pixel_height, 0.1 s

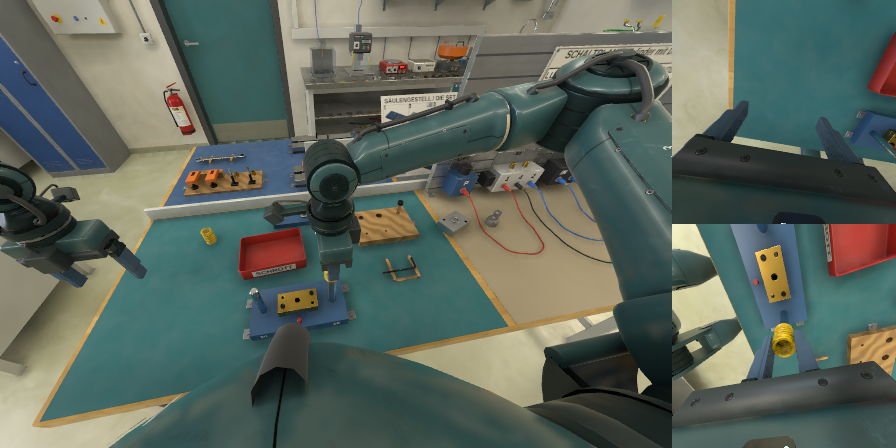R -8 358 244, 0 100 1, -17 -1 98, 28. L -429 368 230, 0 100 0, 99 0 17, 95. Base. Head -10 45. Camera 519, 0 71 71, 100 0 0

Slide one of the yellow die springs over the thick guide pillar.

R331266158499500500472 L108274151500500500500 B500500500
